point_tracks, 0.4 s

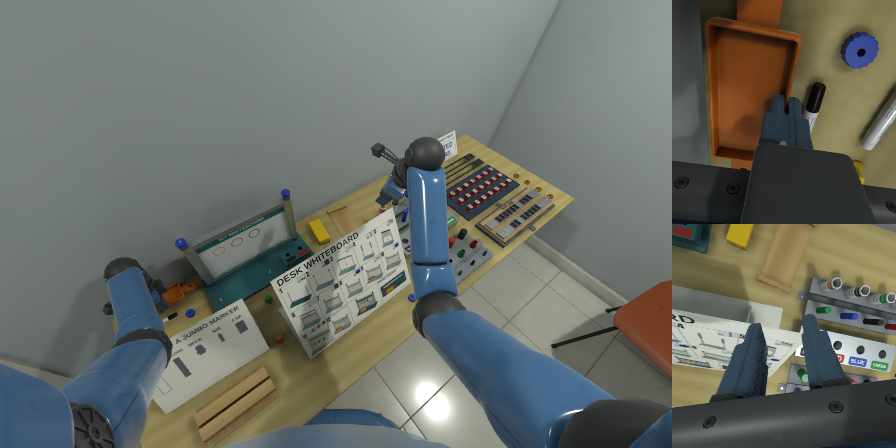R 135 -79 790, -20 26 94, 52 -79 33, 33. L -551 262 914, 0 62 78, 58 63 -50, 2. Base. Head 0 52. Camera 918, 0 -62 -78
0: (402.4, 176.1, 0.676)
1: (379.7, 201.5, 0.781)
2: (388.4, 187.1, 0.798)
10: (142.8, 288.5, 0.820)
11: (163.5, 307.8, 0.908)
12: (161.6, 302.5, 0.919)
base: (0.000, 0.000, 0.000)
head: (-0.002, 0.900)

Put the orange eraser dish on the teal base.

0: (402.7, 176.2, 0.676)
1: (379.9, 201.6, 0.781)
2: (388.6, 187.1, 0.798)
10: (132.8, 294.7, 0.777)
11: (154.7, 315.8, 0.862)
12: (152.4, 311.0, 0.872)
head: (0.000, 0.902)
